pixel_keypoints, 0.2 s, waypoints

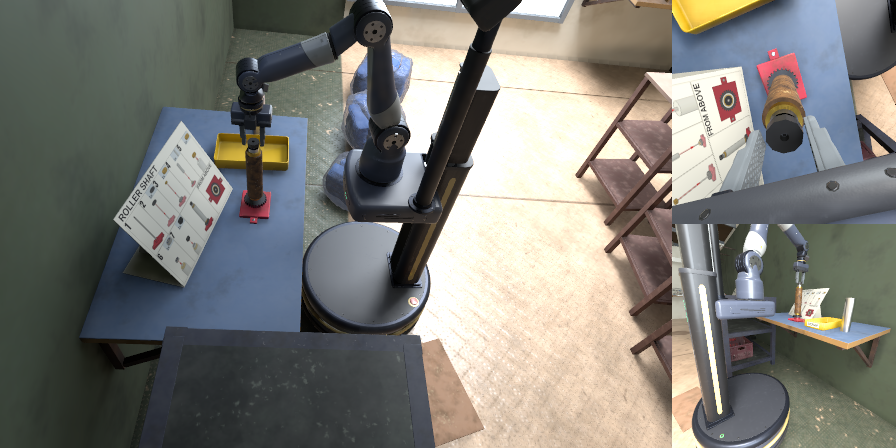R -248 -248 1376, -10 63 77, 100 7 7, 42. Base. Camera 1938, 11 -63 -77

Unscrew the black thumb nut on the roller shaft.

R415326500408369507425381493 B500500500
